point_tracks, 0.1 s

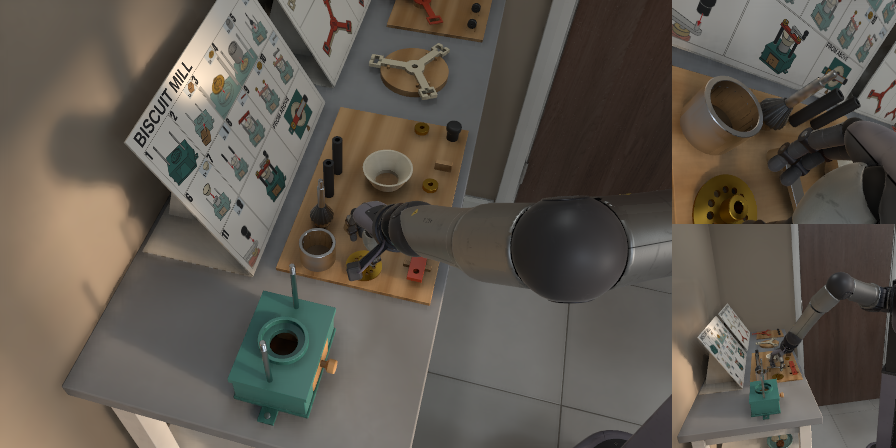R 45 35 1025, -2 56 83, -41 -76 50, 38, tips 13 14 105, 20 65 106, 5 65 106, -8 34 55. Base. Camera 893, -1 -61 -79
0: (369.6, 199.7, 0.926)
1: (372.7, 260.7, 1.010)
2: (356.2, 231.2, 1.040)
3: (0.013, 0.014, 0.105)
4: (0.020, 0.065, 0.106)
5: (0.005, 0.065, 0.106)
6: (-0.008, 0.034, 0.055)
base: (0.000, 0.000, 0.000)

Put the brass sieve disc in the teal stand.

0: (369.1, 202.4, 0.930)
1: (370.9, 260.6, 1.017)
2: (357.1, 235.8, 1.041)
3: (0.013, 0.019, 0.105)
4: (0.020, 0.059, 0.106)
5: (0.005, 0.060, 0.106)
